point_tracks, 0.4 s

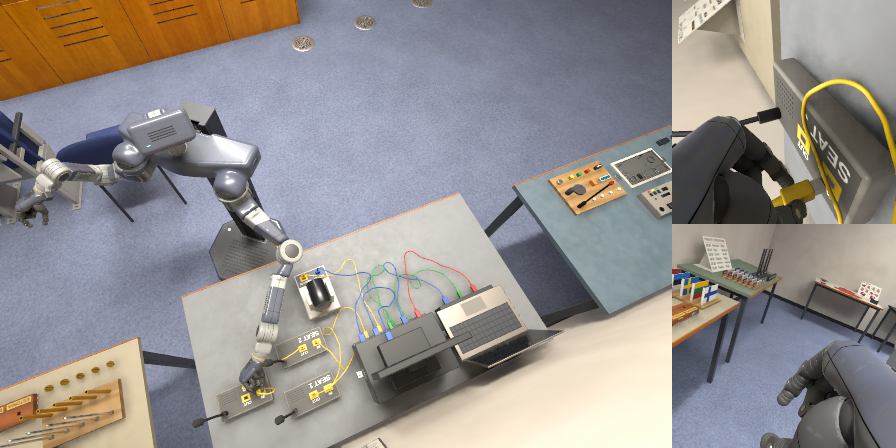R -1132 -3 1285, -17 77 61, -87 17 -46, 15, tips 15 26 125, 15 68 126, 7 43 74, -10 40 66, -22 39 60. L -289 612 1254, 31 93 20, 94 -33 7, 4, tips 17 -33 124, 16 -59 125, 6 -45 63, -10 -43 56, -22 -42 51. Base. Camera 1477, 0 -43 -90
0: (23.5, 196.3, 1.212)
1: (41.9, 221.5, 1.293)
2: (30.1, 223.1, 1.277)
3: (0.015, 0.026, 0.125)
4: (0.015, 0.068, 0.126)
5: (0.007, 0.043, 0.074)
6: (-0.010, 0.040, 0.066)
7: (-0.022, 0.039, 0.060)
10: (245.0, 361.2, 1.230)
11: (260.0, 387.5, 1.255)
12: (253.7, 389.9, 1.253)
13: (0.017, -0.033, 0.124)
14: (0.016, -0.059, 0.125)
15: (0.006, -0.045, 0.063)
16: (-0.010, -0.043, 0.056)
17: (-0.022, -0.042, 0.051)
base: (0.000, 0.000, 0.000)

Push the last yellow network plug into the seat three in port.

0: (23.5, 196.2, 1.212)
1: (41.9, 221.4, 1.293)
2: (30.1, 223.0, 1.277)
7: (-0.021, 0.039, 0.059)
10: (245.6, 360.8, 1.240)
11: (260.0, 387.6, 1.262)
12: (254.9, 389.5, 1.261)
13: (0.016, -0.042, 0.122)
14: (0.017, -0.050, 0.123)
16: (-0.010, -0.042, 0.056)
